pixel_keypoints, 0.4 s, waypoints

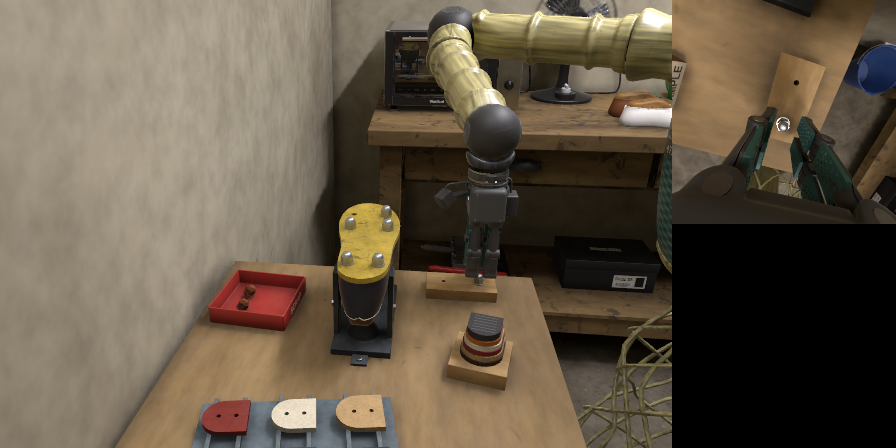R 250 66 989, 2 91 42, 14 -41 90, 30. Camera 535, -2 -91 -41

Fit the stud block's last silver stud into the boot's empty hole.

R647475507
